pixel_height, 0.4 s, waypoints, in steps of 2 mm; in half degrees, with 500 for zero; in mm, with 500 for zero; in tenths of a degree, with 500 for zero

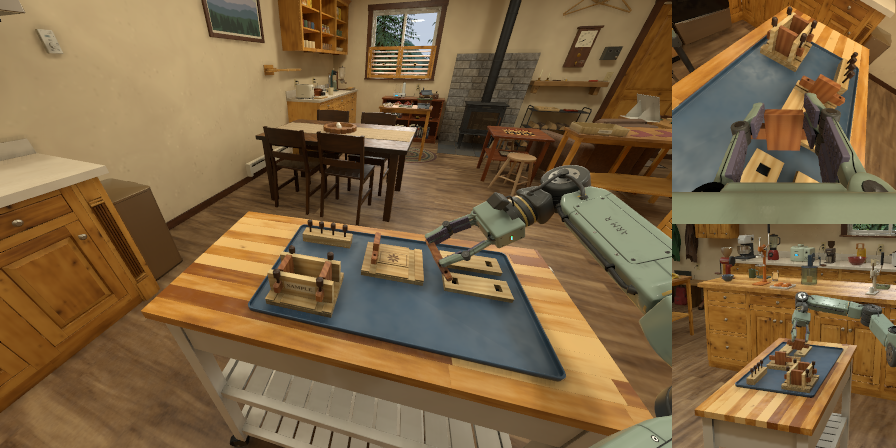R 229 336 419, -83 56 -2, -19 -25 95, 49. Base. Camera 1365, 0 55 84, 100 0 0

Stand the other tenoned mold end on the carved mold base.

R421234513479535536496 B500500500
